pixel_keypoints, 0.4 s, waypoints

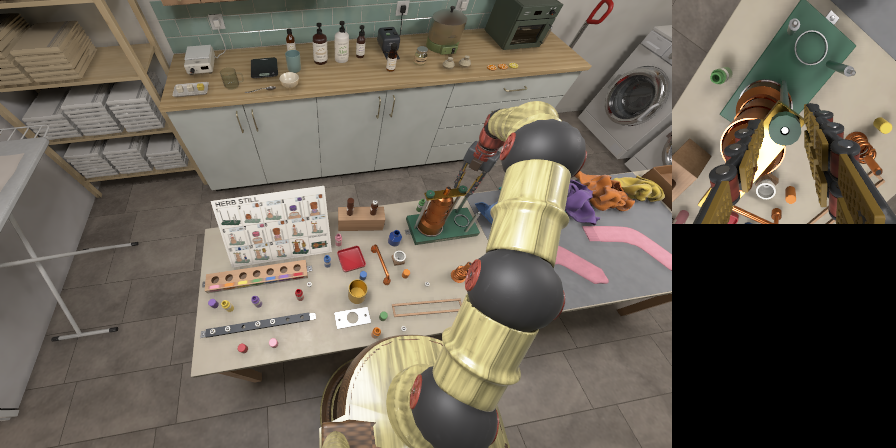R 472 -137 1042, 0 54 84, 76 55 -35, 38. Base. Camera 1895, 0 -53 -85

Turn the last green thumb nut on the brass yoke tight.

R640408501622439497631447504 B500500500
